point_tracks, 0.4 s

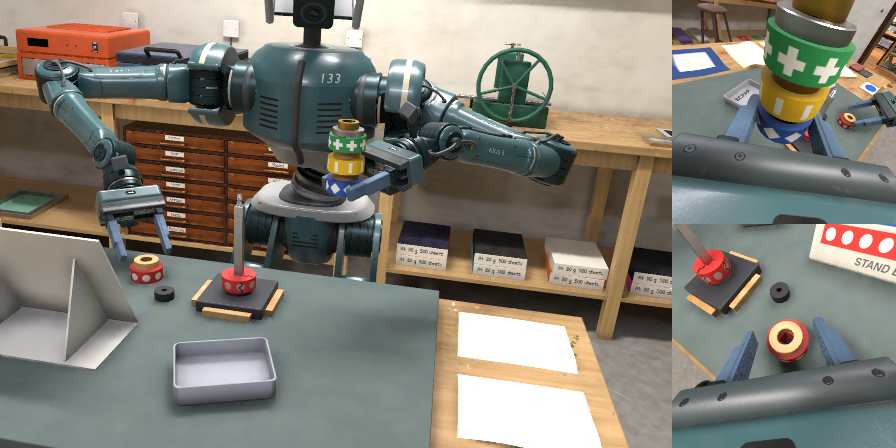R -334 45 1165, 39 82 -41, -85 14 -52, 68. L 9 -58 1027, -80 39 -45, -58 -32 75, 55. Base. Camera 546, 6 -93 -35
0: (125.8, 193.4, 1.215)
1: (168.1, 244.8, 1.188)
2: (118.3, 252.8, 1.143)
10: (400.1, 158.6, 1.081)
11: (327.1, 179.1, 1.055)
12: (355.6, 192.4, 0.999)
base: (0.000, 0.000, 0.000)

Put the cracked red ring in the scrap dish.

0: (153.1, 177.9, 1.202)
1: (196.5, 229.5, 1.175)
2: (147.2, 237.0, 1.130)
10: (400.2, 158.0, 1.082)
11: (329.0, 179.2, 1.052)
12: (353.7, 190.7, 1.003)
